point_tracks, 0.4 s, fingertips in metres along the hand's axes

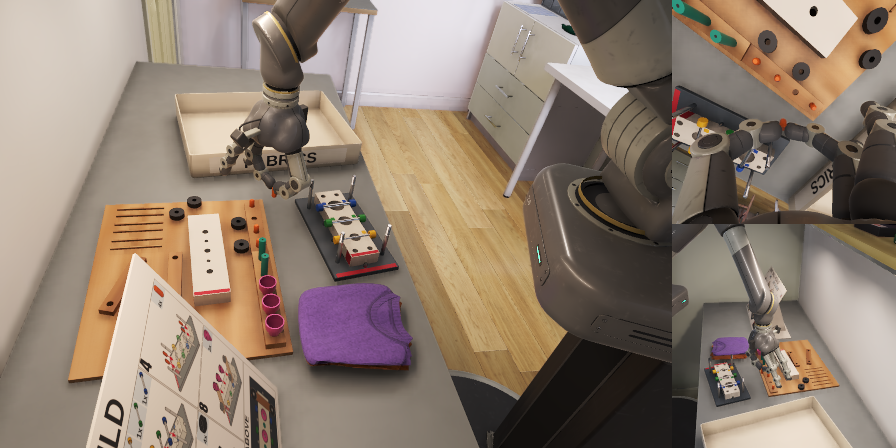R -117 -68 864, -14 77 62, -75 -49 44, 2, tips 0 -15 158, 30 106 170, 0 11 160, -30 105 171. Camera 588, 14 -77 -62
0: (277.3, 130.1, 0.790)
1: (277.2, 189.8, 0.860)
2: (269.0, 184.3, 0.869)
3 thumb: (0.000, -0.015, 0.158)
4 index: (0.030, 0.106, 0.170)
5 middle: (0.000, 0.011, 0.160)
6 ring: (-0.030, 0.105, 0.171)

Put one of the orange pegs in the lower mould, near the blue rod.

0: (323.9, 121.8, 0.820)
1: (320.9, 179.3, 0.892)
2: (312.0, 175.6, 0.898)
3 thumb: (0.000, -0.010, 0.155)
4 index: (0.030, 0.095, 0.176)
5 middle: (0.000, 0.004, 0.156)
6 ring: (-0.030, 0.098, 0.175)
